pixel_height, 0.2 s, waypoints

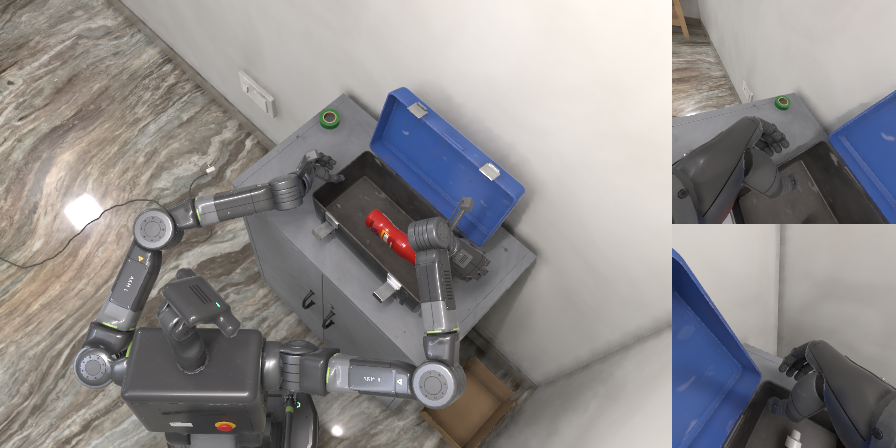R 340 1303 514, 22 86 45, 75 15 -64, 40, tips 15 19 125, 21 74 125, 4 75 126, -12 75 122, -27 76 110. L 14 1320 747, 77 61 19, 41 -26 -87, 40, tips 15 -19 124, 21 -74 125, 4 -74 125, -12 -75 122, -27 -77 109. Camera 1465, 1 91 41, 100 -1 0

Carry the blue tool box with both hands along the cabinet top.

R469251152502503499500t500501500i500500501m500500500r500500500 L334170146500500500501t500500500i500499500m500500500r500500500l500500500
